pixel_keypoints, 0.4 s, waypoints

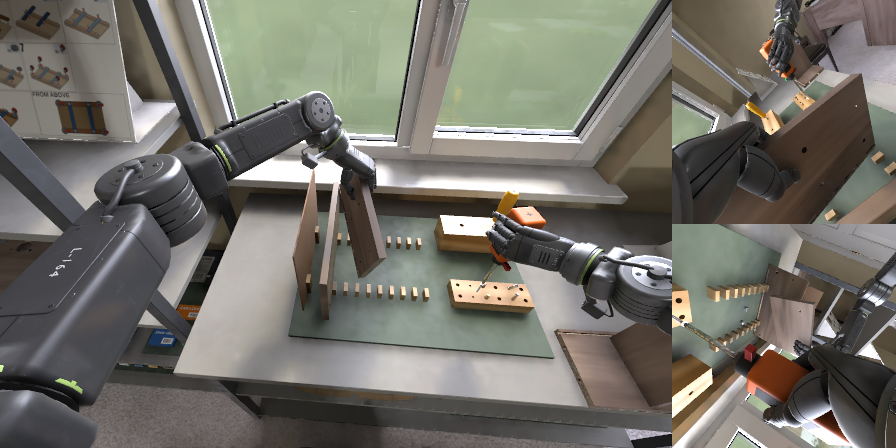R 323 16 538, 9 -46 89, -100 -1 9, 28, tips 13 16 106, 20 66 109, 4 48 100, -10 47 98, -27 70 93. L 49 -64 631, 0 67 74, -100 -6 6, 7, tips 18 -30 103, 16 -52 106, 3 -48 105, -11 -53 103, -25 -52 93. Base. Head 4 47. Camera 1391, 0 -68 -73

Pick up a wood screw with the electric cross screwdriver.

R736518352700465384679465383t497525496i499484499m499487492r501489494l499500499 L527312365519403384528403385t503458467i500529484m501518490r500500500l500500500 B500500500
